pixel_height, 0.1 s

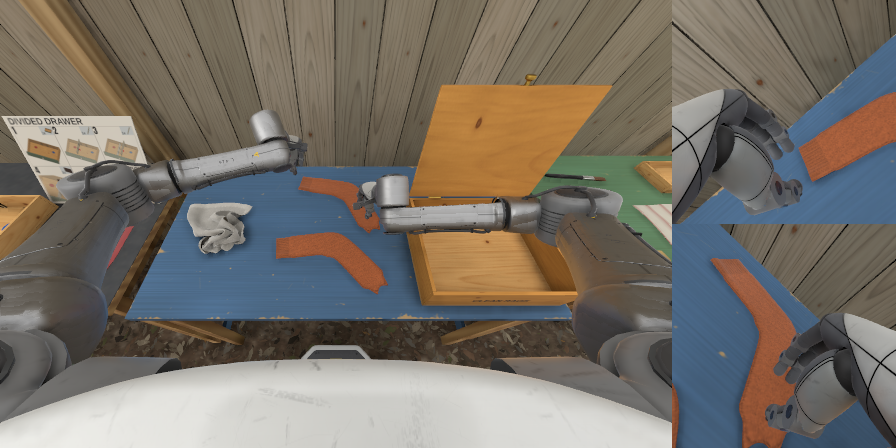R 100 607 480, 0 100 0, -19 0 98, 33, tips 15 26 134, 25 76 135, 6 76 135, -11 78 131. L -137 532 613, 0 100 -1, -15 -1 -99, 32, tips 15 -27 133, 25 -75 135, 6 -76 135, -11 -78 131. Base. Head 0 55. Camera 685, 0 82 57, 100 0 0

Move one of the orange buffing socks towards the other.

R365211065500500500502t499498500i499501500m500501501r500500500 L300170108501503500503t499502500i500498501m500500500r500500500 B500500500
